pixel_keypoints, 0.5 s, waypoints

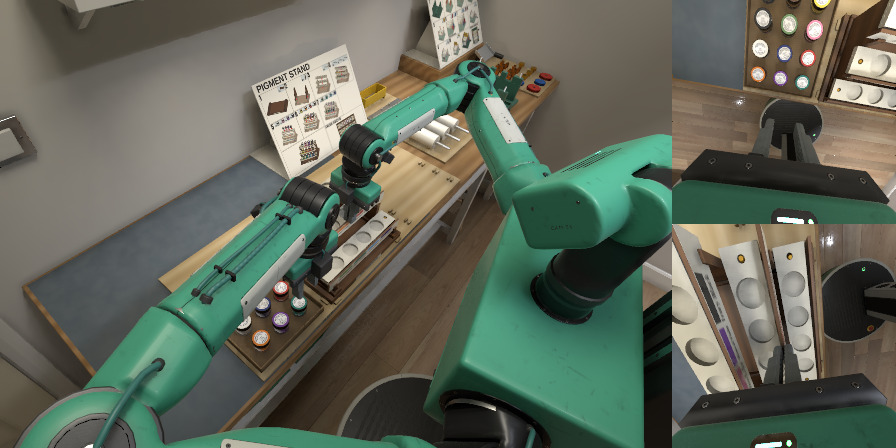R 34 -18 947, -9 67 74, 76 52 -38, 4. L -57 113 723, -8 67 74, 64 -53 55, 30. Camera 832, 8 -67 -74

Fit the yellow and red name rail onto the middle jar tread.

R518435506510486504515492507 L470528500477577500459602500
